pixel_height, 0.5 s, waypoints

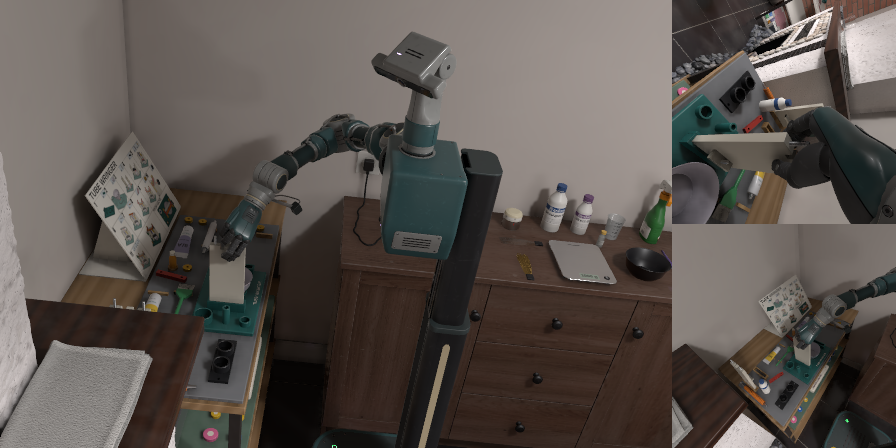R -173 984 1418, -51 86 0, -3 -2 -100, 9, tips 15 37 124, 24 60 125, 7 60 125, -10 43 56, -22 42 51. Base. Camera 1194, 5 52 85, 99 -10 0

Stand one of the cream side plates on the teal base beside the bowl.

R228253205500500500491t502518493i498490497m499491496r500500500l500500500
